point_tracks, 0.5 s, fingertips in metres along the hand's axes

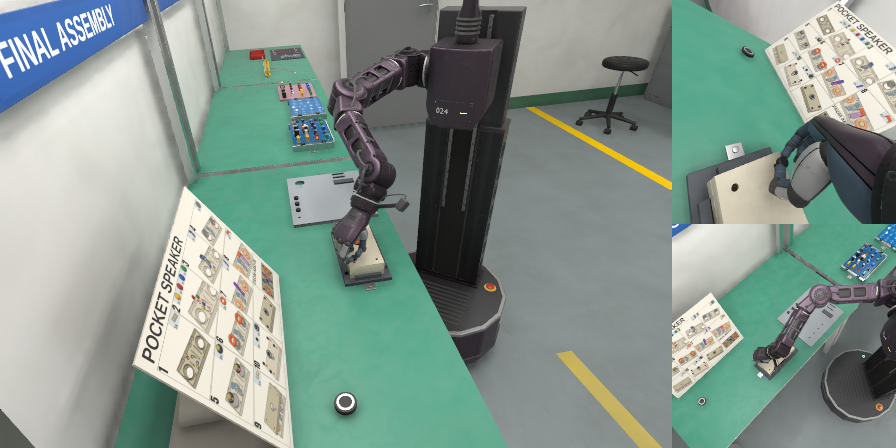R 39 81 919, 5 83 56, -71 42 -56, 4, tips 14 26 91, 15 49 92, 5 36 57, -8 35 51, -18 34 46. Base. Camera 624, -5 -83 -56
0: (350.6, 214.4, 0.852)
1: (355.9, 256.5, 0.925)
2: (348.5, 261.5, 0.912)
3 thumb: (0.014, 0.026, 0.091)
4 index: (0.015, 0.049, 0.092)
5 middle: (0.005, 0.036, 0.057)
6 ring: (-0.008, 0.035, 0.051)
7 little: (-0.018, 0.034, 0.046)
base: (0.000, 0.000, 0.000)

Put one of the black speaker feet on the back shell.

0: (350.4, 217.4, 0.856)
1: (354.8, 259.2, 0.930)
2: (348.6, 263.5, 0.918)
3 thumb: (0.015, 0.028, 0.090)
4 index: (0.015, 0.047, 0.091)
